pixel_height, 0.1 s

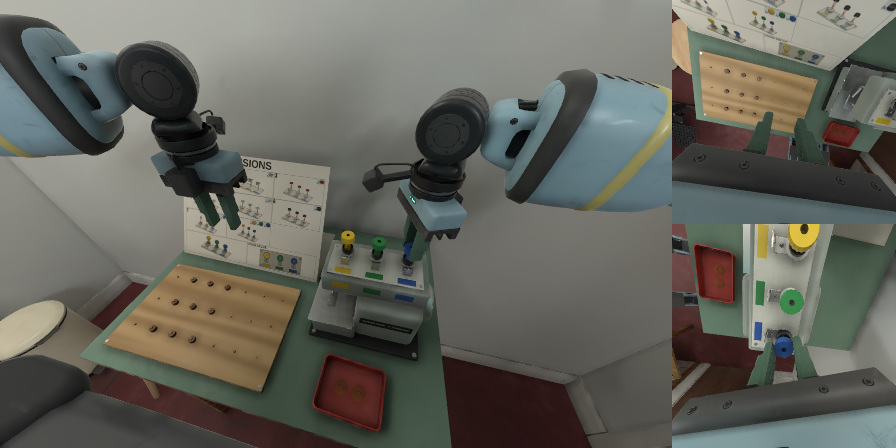R 136 295 271, 0 100 0, -14 0 99, 24. L -197 254 299, 0 100 0, 97 0 -23, 31. Base. Head 13 41. Camera 505, 0 66 75, 100 0 0

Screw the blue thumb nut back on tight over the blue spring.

R411247209500541500494 L223219250500500500500 B500500500 E499500
